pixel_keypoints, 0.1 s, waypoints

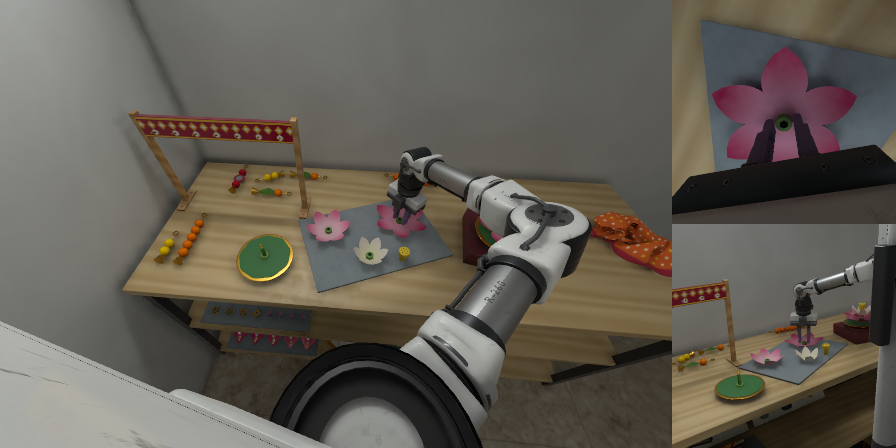R 210 -20 843, 0 64 77, 64 59 -49, 26. Base. Camera 661, 0 -64 -77

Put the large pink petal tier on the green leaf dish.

R571449500561486492565492507 B500500500
